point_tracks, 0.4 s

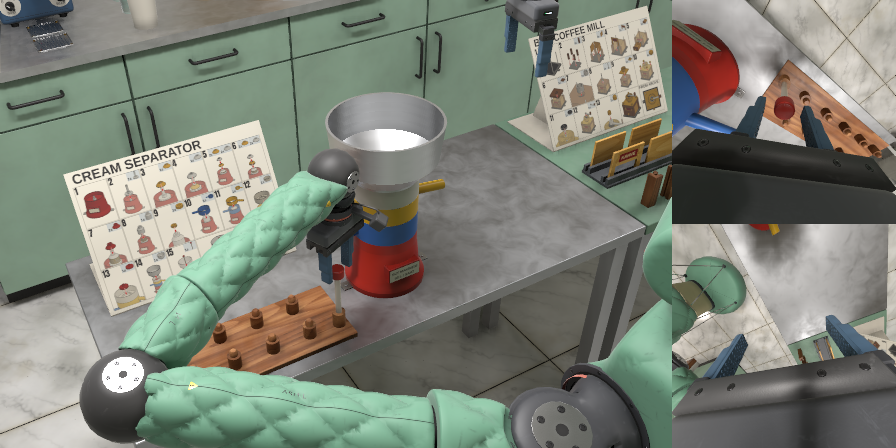R 360 -316 1402, 4 80 60, -29 -56 77, 110. L 2 82 1372, 3 80 61, -61 50 -62, 50. Base. Camera 1046, -3 -80 -60
0: (532.1, -5.7, 1.330)
1: (541.6, 70.4, 1.352)
2: (508.1, 43.7, 1.452)
10: (334.0, 215.3, 1.299)
11: (324.4, 277.1, 1.350)
12: (347.1, 257.2, 1.394)
base: (0.000, 0.000, 0.000)

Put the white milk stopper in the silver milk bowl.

0: (532.1, -5.7, 1.330)
1: (541.5, 70.4, 1.352)
2: (508.1, 43.7, 1.452)
10: (334.2, 221.8, 1.307)
11: (324.8, 283.0, 1.358)
12: (347.3, 263.0, 1.401)
